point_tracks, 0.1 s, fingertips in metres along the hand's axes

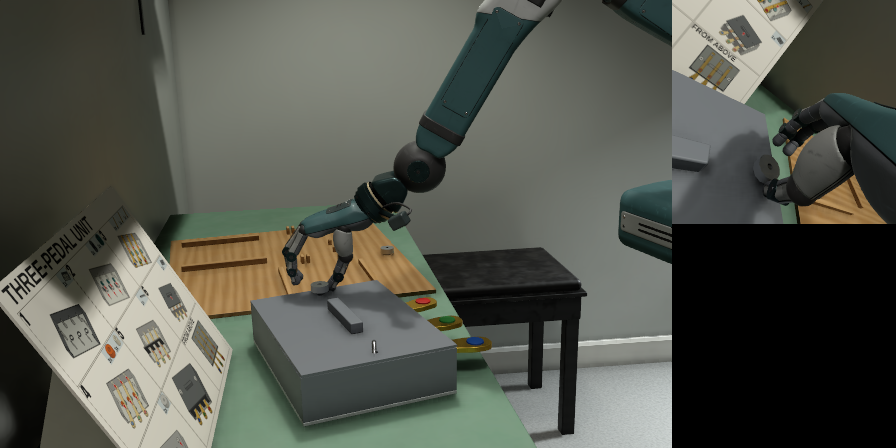R -34 85 1152, -21 93 30, -96 -25 9, 37, tips 9 20 124, 24 72 125, 6 72 125. Base. Camera 1261, -4 -96 -27
0: (329.4, 204.9, 1.116)
1: (330.8, 282.9, 1.149)
2: (295.1, 273.4, 1.155)
3 thumb: (0.009, 0.020, 0.124)
4 index: (0.024, 0.072, 0.125)
5 middle: (0.006, 0.072, 0.125)
base: (0.000, 0.000, 0.000)

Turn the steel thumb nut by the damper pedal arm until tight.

0: (324.5, 207.9, 1.101)
1: (326.9, 287.1, 1.134)
2: (288.9, 277.3, 1.138)
3 thumb: (0.016, 0.017, 0.125)
4 index: (0.024, 0.071, 0.125)
5 middle: (0.007, 0.072, 0.125)
base: (0.000, 0.000, 0.001)
